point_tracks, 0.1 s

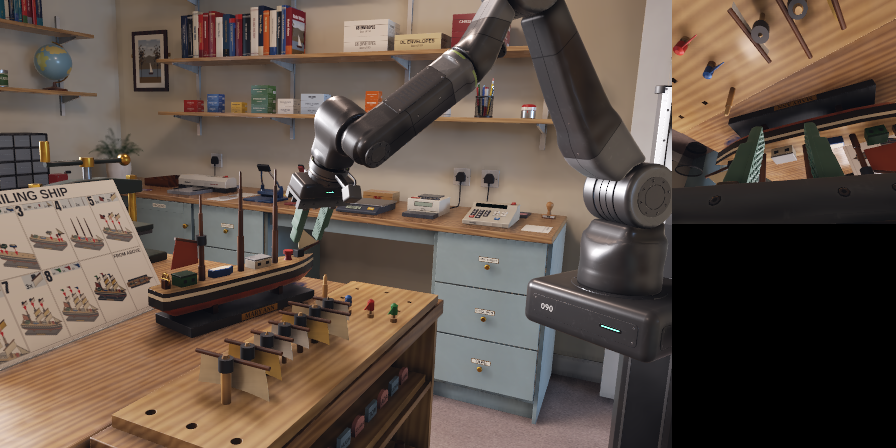R -53 17 1030, -29 81 51, -81 8 -58, 38. Base. Camera 403, 3 -98 -18
0: (324.3, 177.0, 0.968)
1: (319.1, 231.1, 1.046)
2: (292.8, 233.9, 1.013)
base: (0.000, 0.000, 0.000)

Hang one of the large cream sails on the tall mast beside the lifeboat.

0: (337.4, 194.0, 0.947)
1: (325.9, 248.3, 1.023)
2: (302.4, 252.7, 0.982)
